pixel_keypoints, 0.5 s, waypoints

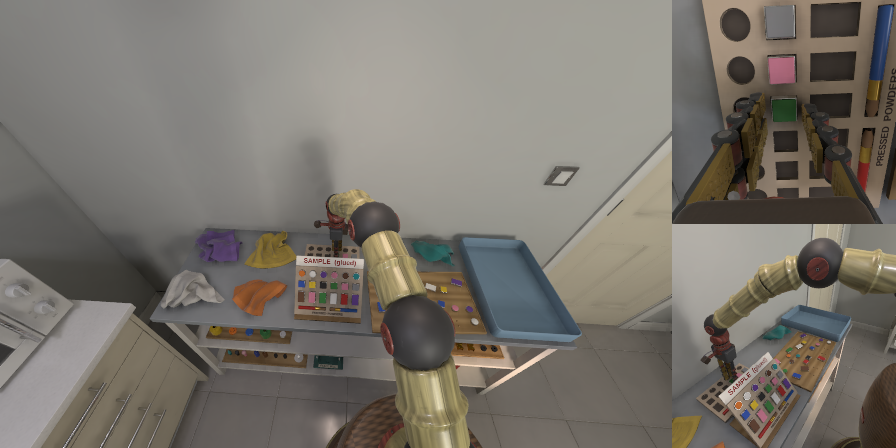R 3 125 1150, 0 72 70, -6 69 -72, 34. Base. Camera 1742, 0 -72 -70

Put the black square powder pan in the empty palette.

R542532414539553422538568420 B500500500
